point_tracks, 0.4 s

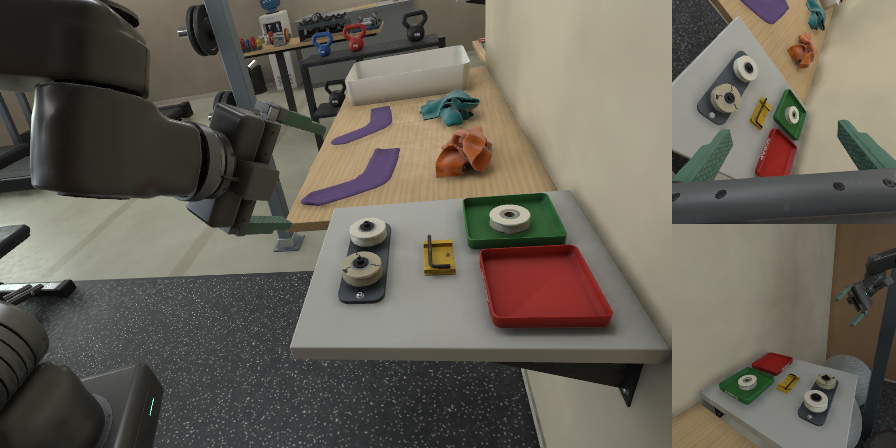R -47 -56 481, 57 -1 82, 35 -90 -25, 110. Camera 467, -19 -83 -52
0: (211.8, 164.2, 0.382)
1: (277.2, 225.3, 0.497)
2: (313.6, 122.6, 0.464)

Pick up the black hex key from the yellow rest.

0: (244.1, 114.5, 0.433)
1: (295.6, 197.4, 0.533)
2: (314.3, 101.9, 0.542)
